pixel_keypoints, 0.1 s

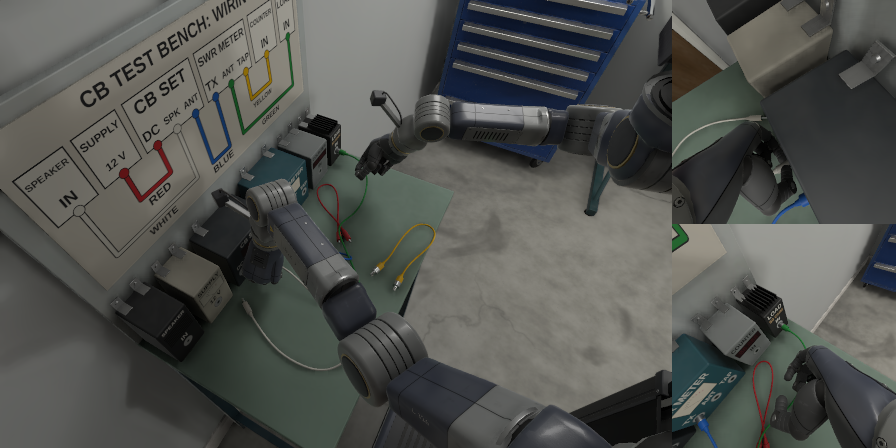R 46 -114 900, -63 69 36, 6 -43 90, 12, tips 17 28 106, 17 66 108, 6 43 74, -10 40 66, -21 39 60. L -150 82 836, 8 10 99, 41 -91 6, 0, tips 20 -35 106, 19 -54 108, 7 -45 62, -10 -43 55, -22 -42 51. Base. Camera 1602, -1 -60 -80

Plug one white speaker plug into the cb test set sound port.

R553368501518430497519422504t500501500i500500500m500500500r500500499l500500500 L413553501430549500429558501t502482490i504517487m500501501r500500500l501501501 B500500500
